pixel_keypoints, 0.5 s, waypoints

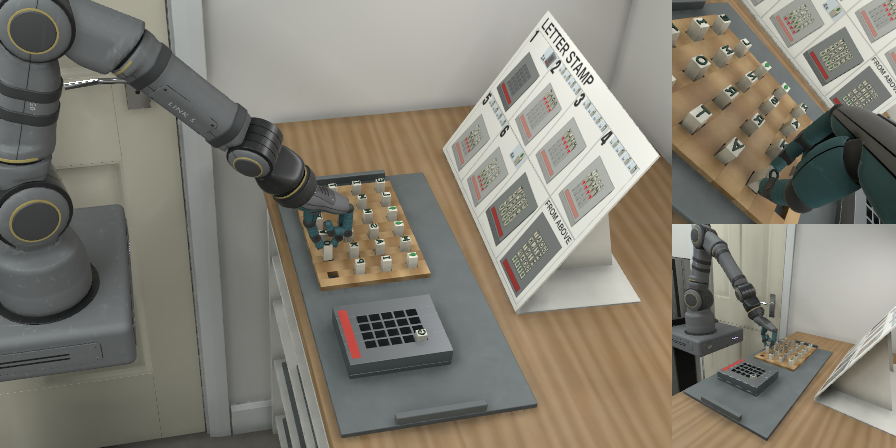R -11 26 1345, -3 78 63, 98 -11 19, 3, tips 13 27 104, 13 48 105, 5 37 60. Base. Camera 913, 3 -78 -63

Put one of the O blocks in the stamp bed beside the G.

R522427448513532452526529451t501511497i501490497m500500495 B500500500
